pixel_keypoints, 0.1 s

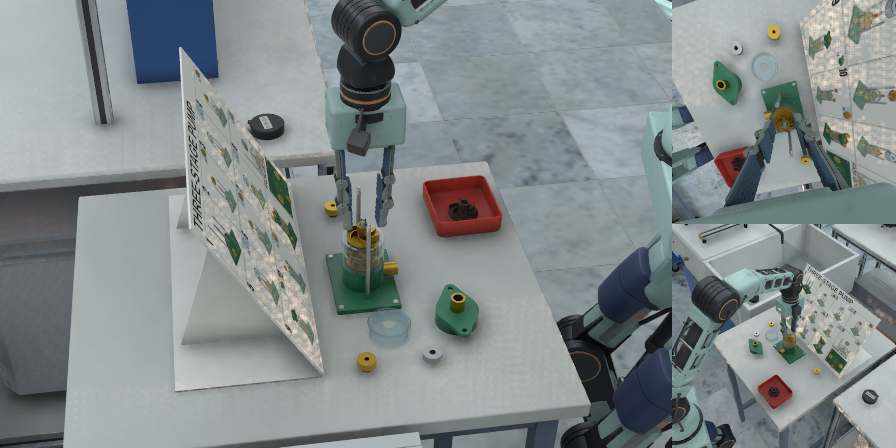R 38 -17 1515, 1 78 62, -99 10 -11, 34. Base. Camera 1059, 0 -78 -62

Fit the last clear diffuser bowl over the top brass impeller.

R538382476559490477513498477 B500500500
